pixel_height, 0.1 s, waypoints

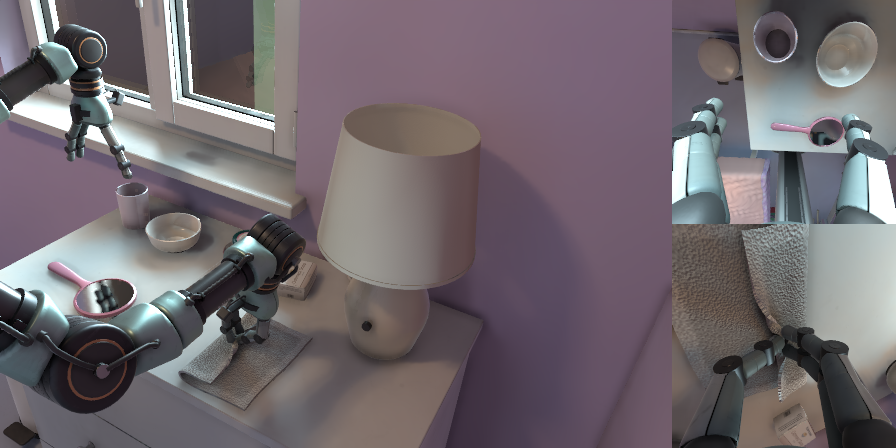R -128 696 746, -28 94 17, -80 -33 50, 0, tips 0 -8 145, 12 5 148, -12 5 147. L -453 530 1057, 0 100 0, 87 0 -48, 126, tips 0 75 145, 12 -74 147, -12 -74 147. Camera 728, 3 52 85, 100 -6 0

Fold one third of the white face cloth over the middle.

R238333032500500500501t500508495i500493495m500495496 L099161198500500500500
